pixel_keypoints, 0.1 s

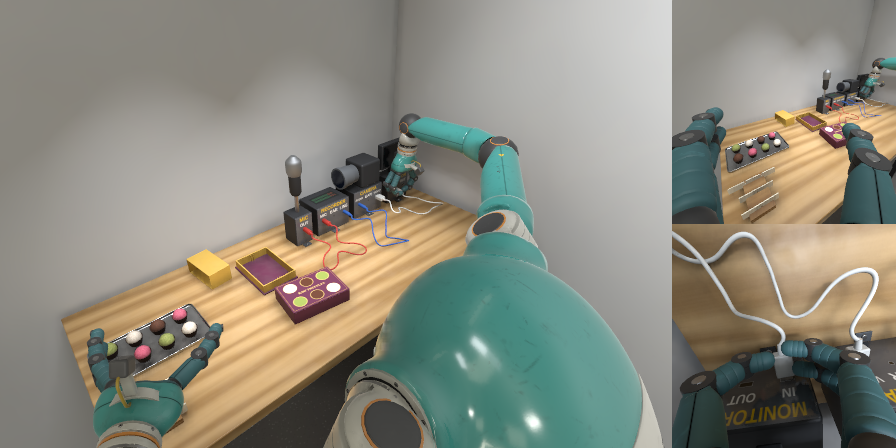R 210 -102 1334, -6 82 57, -83 28 -49, 11, tips 0 -18 130, 12 5 132, -12 15 130. L -240 155 541, -20 -45 87, 98 -5 20, 126, tips 0 75 145, 12 -74 147, -12 -74 147. Base. Camera 669, -2 -85 -53

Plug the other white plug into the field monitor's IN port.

R565403504562450502557452506t500517490i500485491m500487493 L302784502 B500500500
